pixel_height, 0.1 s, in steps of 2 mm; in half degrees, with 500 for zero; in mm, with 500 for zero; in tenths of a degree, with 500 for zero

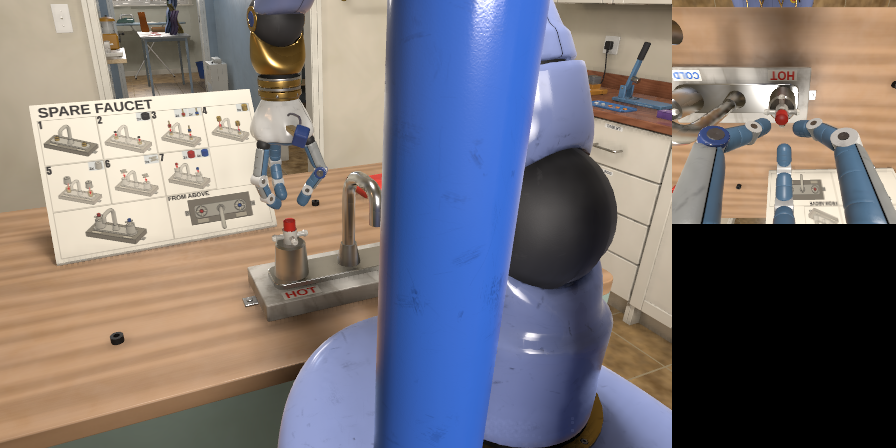R -79 279 721, 0 100 1, -99 0 14, 28, tips 0 -25 146, 17 10 145, -17 10 145. Base. Camera 1290, 0 41 91, 100 1 0

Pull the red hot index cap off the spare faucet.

R285197504500500500499t500506499i497498499m503498499
